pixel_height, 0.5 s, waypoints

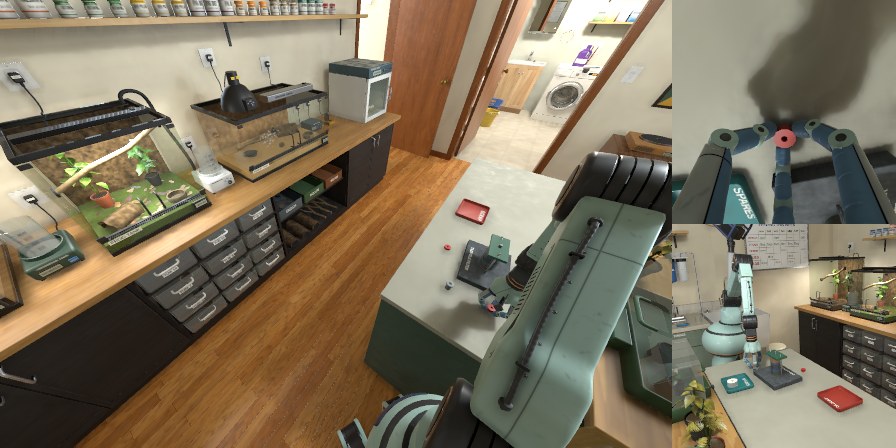R 525 722 352, 0 100 -1, -18 1 98, 21, tips 0 -18 146, 17 10 146, -17 8 146. Base. Camera 739, 0 69 73, 100 0 0

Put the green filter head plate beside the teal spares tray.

R491307016500500500514t500493500i506503500m494504500 B500500500
